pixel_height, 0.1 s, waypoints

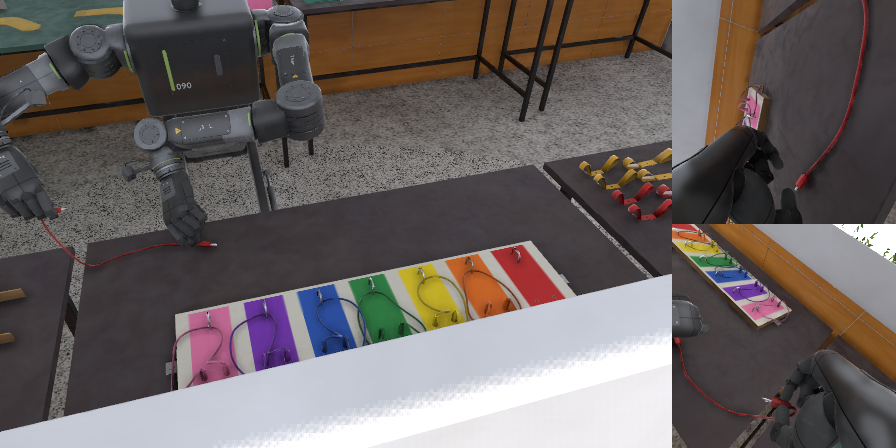R -532 599 740, 15 98 10, 58 0 -82, 0, tips 18 35 107, 19 56 108, 6 44 67, -10 42 59, -21 40 53. L -289 718 810, 55 84 -3, 5 0 100, 14, tips 18 -27 107, 17 -67 108, 7 -43 74, -10 -40 66, -22 -39 60. Base. Camera 748, -1 65 76, 100 1 0

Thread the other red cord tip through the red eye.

R052213150500501500499t500503499i500496498m500500499r500500500l500500500 L203238023500498500497t500497500i500503500m500500500r500500500l500500500 B500500500
